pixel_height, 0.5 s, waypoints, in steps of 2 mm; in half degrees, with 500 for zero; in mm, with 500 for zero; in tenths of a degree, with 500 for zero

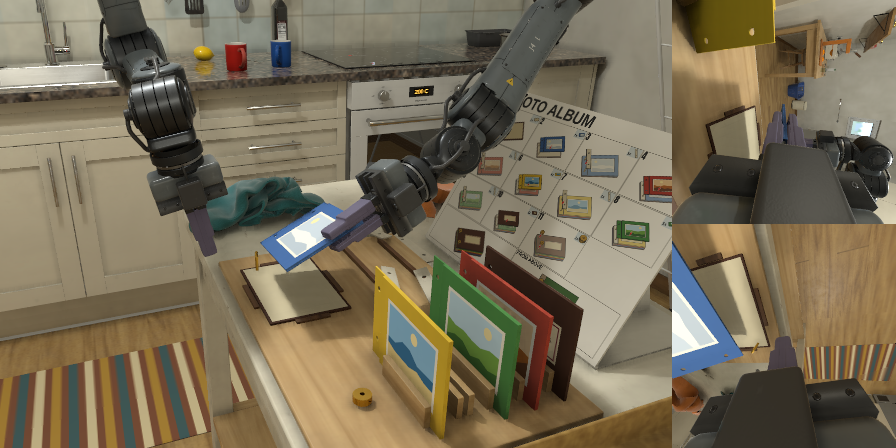R -184 377 797, 19 98 7, -91 21 -36, 0. L 3 333 730, -78 39 -50, -46 -89 3, 9. Base. Camera 1283, 0 40 92, 100 -1 0

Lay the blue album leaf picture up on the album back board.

R206244453 L321246465479506537491 B500500500
